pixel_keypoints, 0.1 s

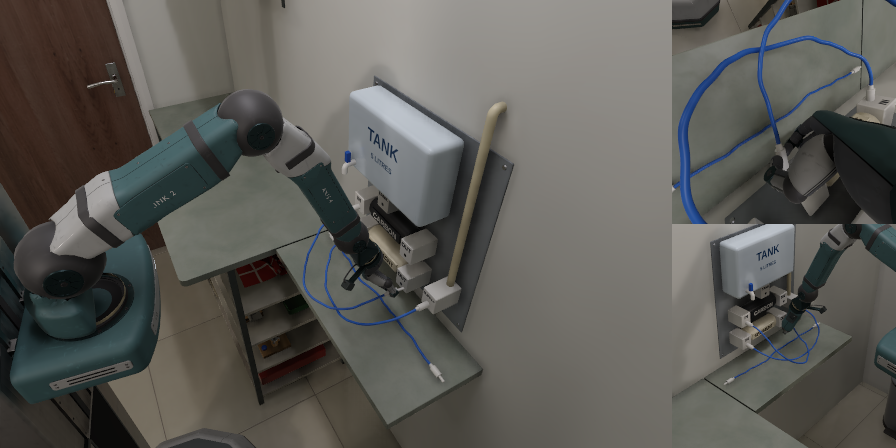R 148 169 1068, 75 64 20, -26 0 97, 1, tips 25 34 107, 19 56 107, 6 45 63. Camera 1775, 0 -76 -65

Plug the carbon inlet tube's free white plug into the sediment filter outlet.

R522557499558603502556601495t497525484i506477480m500500500
